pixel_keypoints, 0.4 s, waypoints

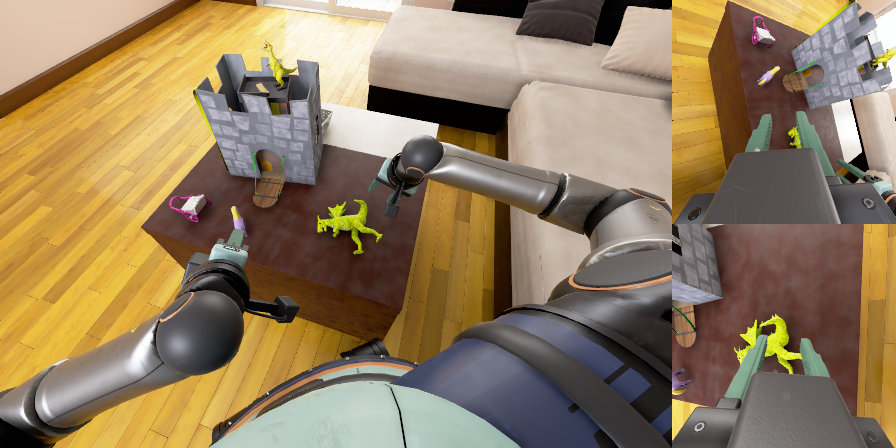R 112 -75 689, -13 16 98, 88 47 4, 41. L -165 36 458, -22 -25 94, 35 -92 -16, 30. Camera 1109, 0 -58 -82

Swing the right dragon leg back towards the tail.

R564424486535440488557458488 L387577499403510500394552500
